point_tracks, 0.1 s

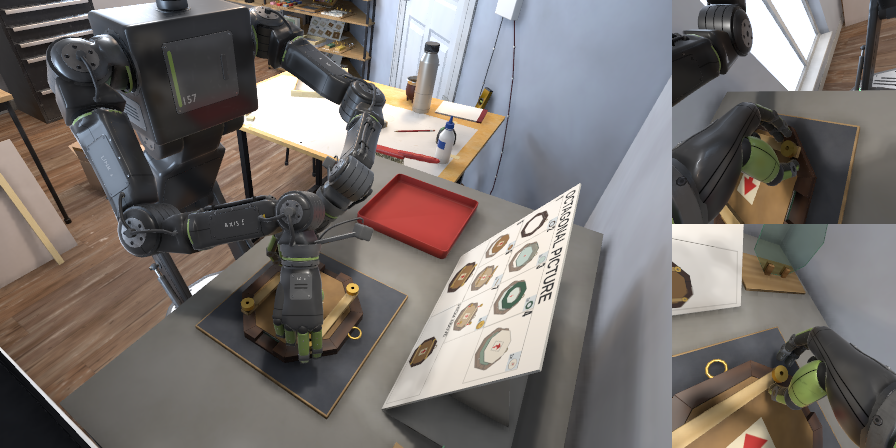R -44 197 668, -3 77 64, 3 64 -77, 36, tips 15 21 124, 24 72 126, 6 72 125, -10 41 65, -22 39 60. L -86 69 819, -4 77 64, 98 -10 18, 35, tips 15 -22 124, 24 -71 125, 6 -72 125, -10 -40 66, -21 -39 60. Base. Camera 632, 4 -77 -64
0: (308.4, 292.3, 0.592)
1: (309.7, 324.6, 0.690)
2: (309.2, 352.9, 0.647)
3: (0.015, 0.021, 0.124)
4: (0.024, 0.072, 0.126)
5: (0.006, 0.072, 0.125)
6: (-0.010, 0.041, 0.065)
7: (-0.022, 0.039, 0.060)
10: (292.3, 210.7, 0.742)
11: (306.8, 254.3, 0.824)
12: (280.6, 257.3, 0.814)
13: (0.015, -0.022, 0.124)
14: (0.024, -0.071, 0.125)
15: (0.006, -0.072, 0.125)
16: (-0.010, -0.040, 0.066)
17: (-0.021, -0.039, 0.060)
base: (0.000, 0.000, 0.000)

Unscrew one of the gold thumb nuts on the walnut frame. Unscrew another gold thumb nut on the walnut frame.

0: (308.5, 291.9, 0.592)
1: (309.3, 324.2, 0.690)
2: (308.6, 352.4, 0.648)
6: (-0.010, 0.041, 0.066)
7: (-0.021, 0.039, 0.060)
10: (292.0, 210.2, 0.743)
11: (306.7, 253.9, 0.824)
12: (280.5, 256.7, 0.815)
